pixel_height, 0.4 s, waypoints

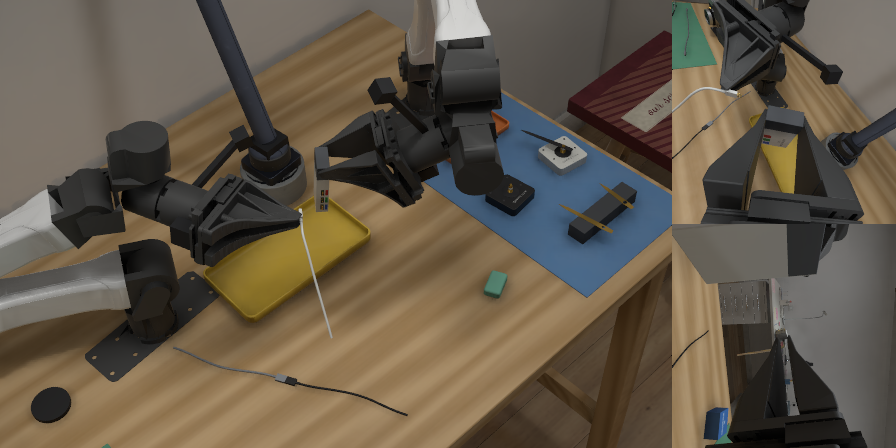R -118 848 788, 90 10 -42, 14 -99 6, 9. L -73 824 860, -91 40 -8, -12 -8 99, 35. Camera 1071, -6 74 67, 100 7 0

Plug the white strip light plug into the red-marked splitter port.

R308216213507501499495 L326159246500500500495
